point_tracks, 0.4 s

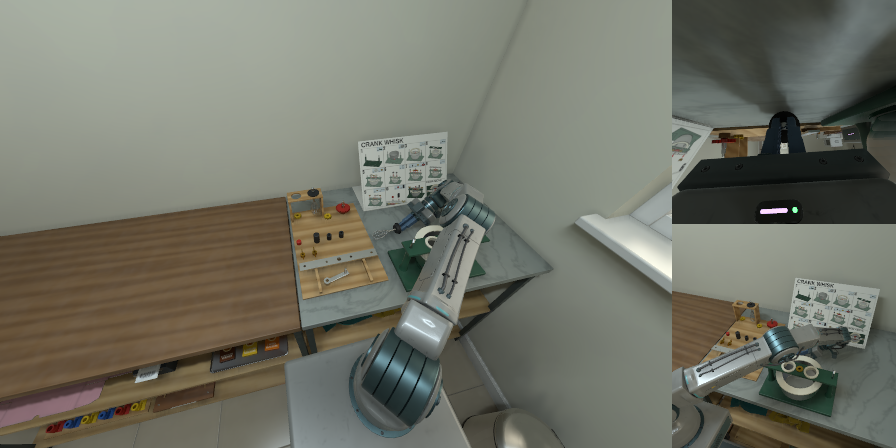R 271 11 923, -74 63 24, 36 67 -65, 9. Base. Head -14 46. Camera 696, 0 -70 -72
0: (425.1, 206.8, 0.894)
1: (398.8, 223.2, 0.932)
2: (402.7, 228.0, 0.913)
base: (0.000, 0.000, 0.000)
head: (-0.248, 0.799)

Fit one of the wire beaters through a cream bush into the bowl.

0: (427.5, 200.1, 0.863)
1: (401.6, 219.0, 0.903)
2: (404.4, 222.3, 0.890)
base: (0.000, 0.000, -0.001)
